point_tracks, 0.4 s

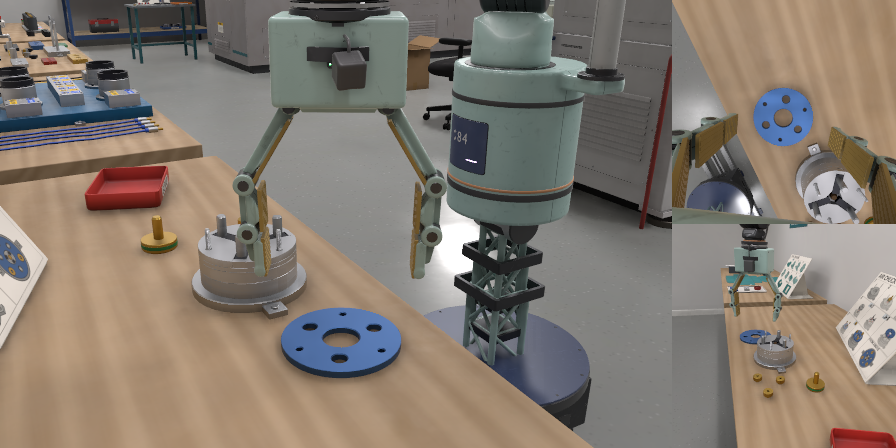R 4 38 670, 0 93 36, -100 -1 4, 144. Camera 1231, -1 -93 -37
0: (338.6, 144.8, 0.627)
1: (419.8, 261.1, 0.667)
2: (258.4, 258.8, 0.673)

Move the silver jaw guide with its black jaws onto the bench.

0: (295.5, 97.9, 0.659)
1: (371.9, 211.0, 0.700)
2: (225.9, 209.7, 0.706)
